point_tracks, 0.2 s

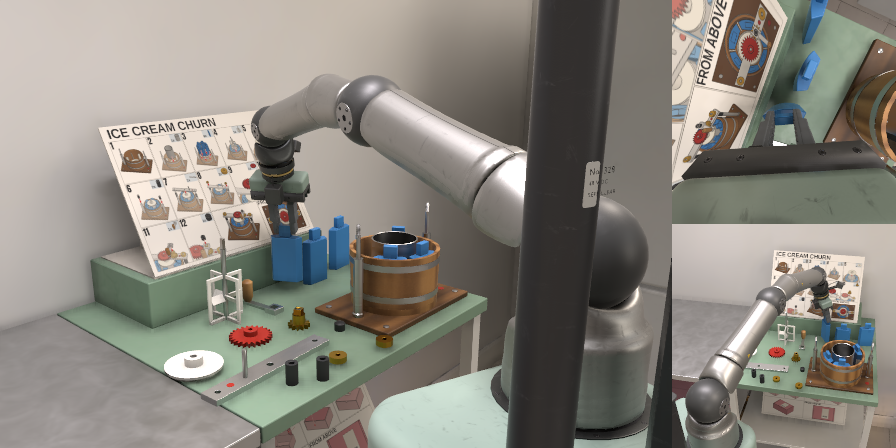R -104 6 1360, 8 85 51, 97 6 -25, 25. Base. Camera 512, -1 -96 -27
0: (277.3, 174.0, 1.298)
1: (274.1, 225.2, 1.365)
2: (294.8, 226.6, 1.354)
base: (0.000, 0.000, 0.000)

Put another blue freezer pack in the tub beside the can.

0: (281.7, 150.5, 1.283)
1: (282.2, 203.6, 1.349)
2: (296.9, 204.6, 1.339)
